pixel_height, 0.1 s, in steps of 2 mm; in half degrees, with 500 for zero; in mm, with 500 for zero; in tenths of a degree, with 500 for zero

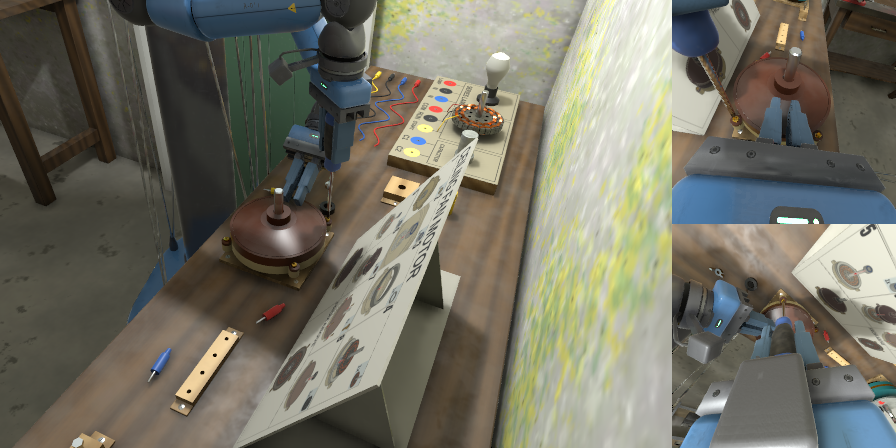R 28 400 644, 0 100 0, 49 0 -87, 30. L -35 512 664, -32 49 -81, -93 0 37, 13. Base. Camera 1395, 5 65 76, 100 -8 0

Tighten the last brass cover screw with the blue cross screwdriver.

R334147498500442500470 L292196439501500500500 B500500500
